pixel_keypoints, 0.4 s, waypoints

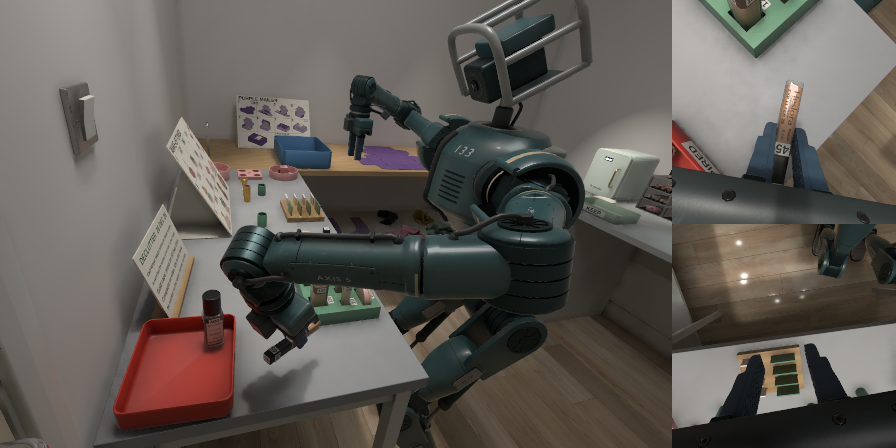R 61 -230 1123, -11 89 43, 37 44 -82, 42. L -68 185 564, 17 70 70, 76 36 -54, 17. Base. Camera 1305, 11 -90 -43

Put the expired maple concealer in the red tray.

R522339500 L401629330425684391405679359 B500500500
